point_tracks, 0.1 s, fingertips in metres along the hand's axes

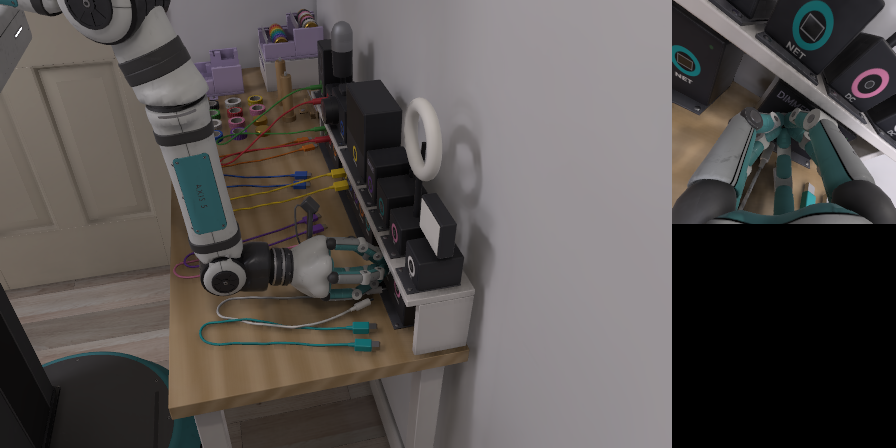R 69 70 949, 96 2 29, 15 81 -57, 7, tips 0 -12 146, 10 -3 145, 7 10 146, -6 8 146, -11 -4 146. Base. Camera 682, -2 -80 -60
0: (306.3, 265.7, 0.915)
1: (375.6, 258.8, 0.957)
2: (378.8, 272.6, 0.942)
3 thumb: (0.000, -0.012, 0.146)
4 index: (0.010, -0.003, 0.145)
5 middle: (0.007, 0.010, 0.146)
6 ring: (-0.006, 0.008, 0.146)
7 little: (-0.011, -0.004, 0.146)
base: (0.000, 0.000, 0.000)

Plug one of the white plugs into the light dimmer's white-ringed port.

0: (309.8, 264.8, 0.916)
1: (379.3, 259.7, 0.956)
2: (381.7, 269.9, 0.945)
3 thumb: (0.000, -0.002, 0.141)
4 index: (-0.003, 0.001, 0.137)
5 middle: (-0.002, -0.002, 0.137)
6 ring: (0.002, -0.003, 0.137)
7 little: (0.003, 0.001, 0.137)
